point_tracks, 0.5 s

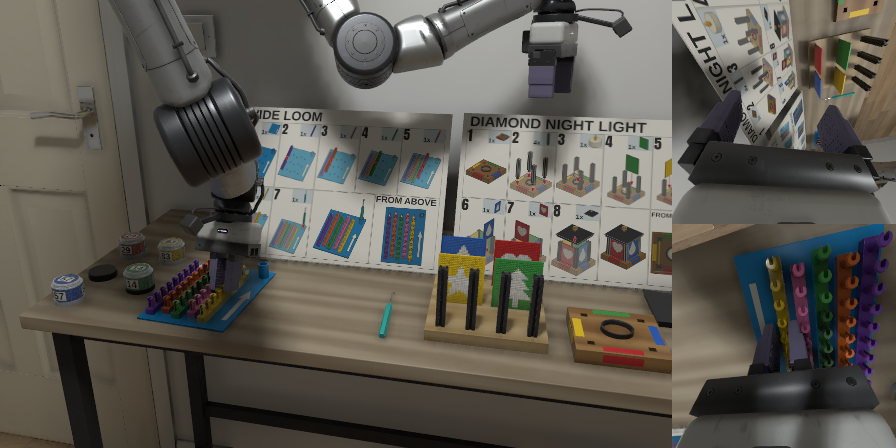R -185 98 1038, -10 99 1, -96 -10 27, 15. L 357 -226 1039, 3 96 28, -56 25 -79, 94. Base. Camera 1300, -1 -93 -36
0: (230.9, 210.0, 1.037)
1: (233.2, 283.1, 1.034)
2: (214.4, 280.6, 1.043)
10: (554.9, 10.9, 1.005)
11: (539.3, 89.7, 0.994)
12: (559.3, 84.5, 1.084)
base: (0.000, 0.000, 0.000)

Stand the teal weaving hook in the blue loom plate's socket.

0: (245.0, 186.6, 1.009)
1: (244.8, 261.9, 1.010)
2: (225.0, 256.7, 1.030)
10: (554.8, 11.2, 1.005)
11: (539.2, 89.9, 0.994)
12: (559.2, 84.7, 1.084)
